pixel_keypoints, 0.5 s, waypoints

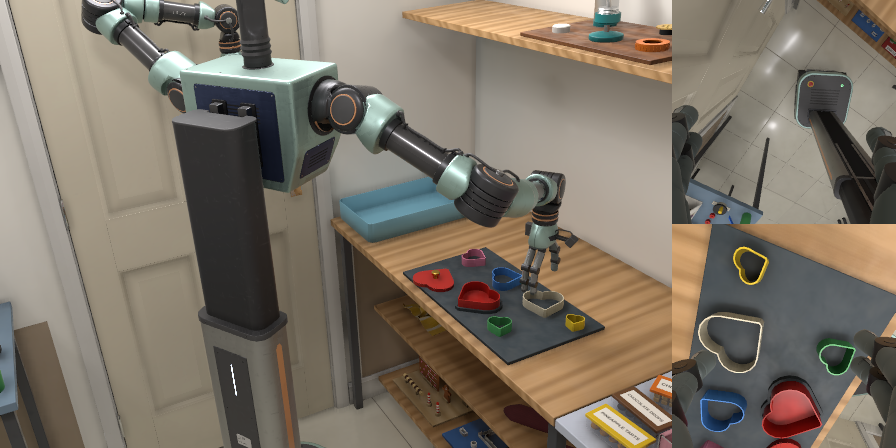R 498 126 1705, 8 90 43, -67 36 -64, 109, tips 0 -64 146, 12 62 147, -12 62 147. L -275 -338 1984, 7 90 43, 82 19 -54, 126, tips 0 75 145, 12 -74 147, -12 -74 147. Base. Camera 1852, -8 -90 -43

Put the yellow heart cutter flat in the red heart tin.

R722515495711567497728596495t500513500i500479500m500479500 L396256500 B500500500
